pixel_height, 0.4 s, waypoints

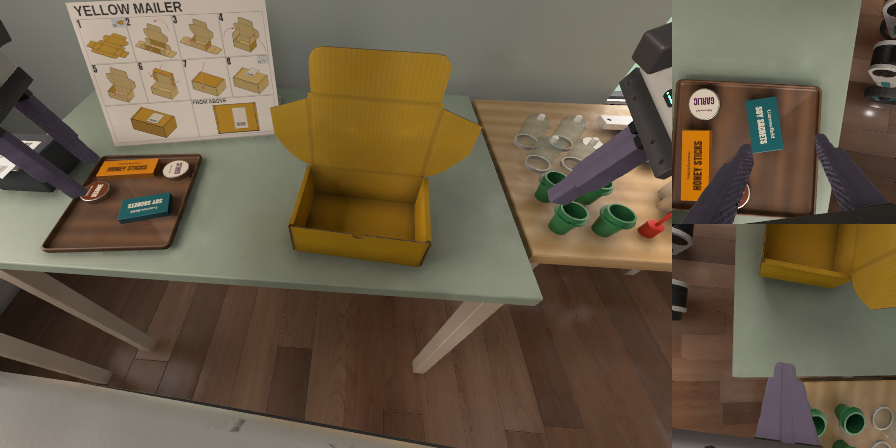R 307 294 276, -11 98 19, 18 -17 97, 0. L -415 333 360, 20 98 5, 23 0 -97, 70. Base. Head 8 53. Camera 482, 0 80 61, 100 0 0

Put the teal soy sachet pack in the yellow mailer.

R562193188500500500501 L080171149500500500500 B515500500 E500500
